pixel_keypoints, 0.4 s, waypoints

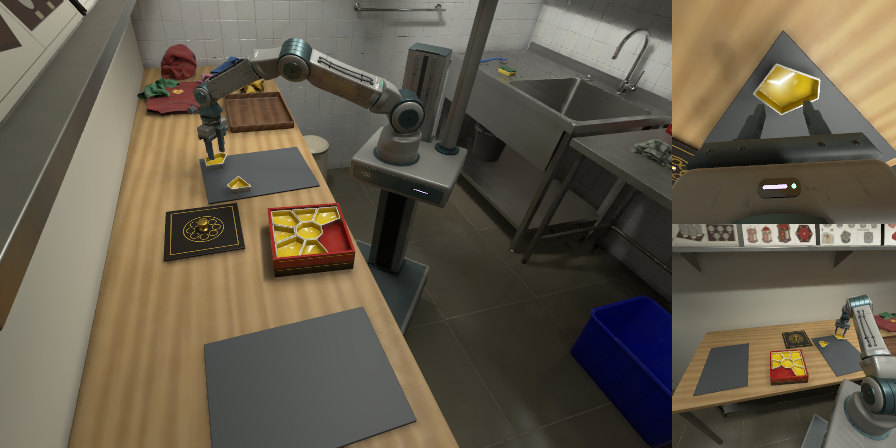R -448 -268 1416, -6 76 65, 39 -58 72, 54. Base. Camera 802, 6 -76 -64

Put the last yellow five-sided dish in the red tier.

R374349513372399513384386512 B500500500
